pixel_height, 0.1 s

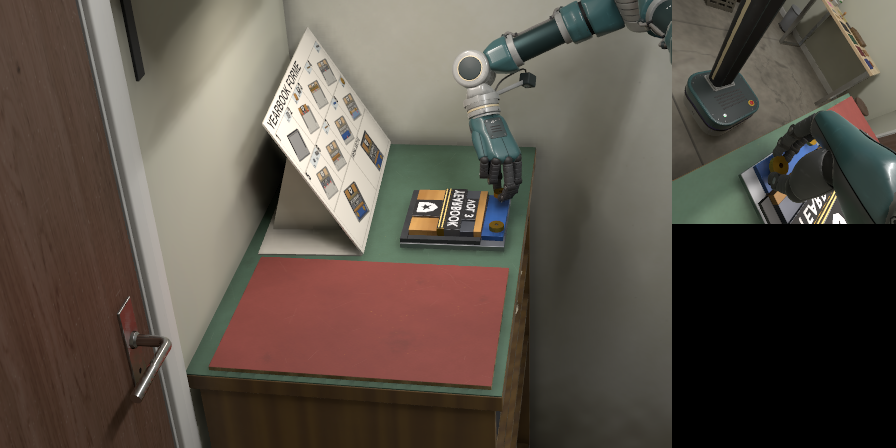R 210 1049 1774, -7 100 -3, 33 0 -94, 18, tips 16 29 125, 24 61 125, 7 62 126, -10 43 56, -22 41 50. Base. Camera 1096, -5 52 85, 100 9 0

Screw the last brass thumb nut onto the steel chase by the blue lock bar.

R501190044500500500485t501512497i499495499m499492497r500500500l500500500
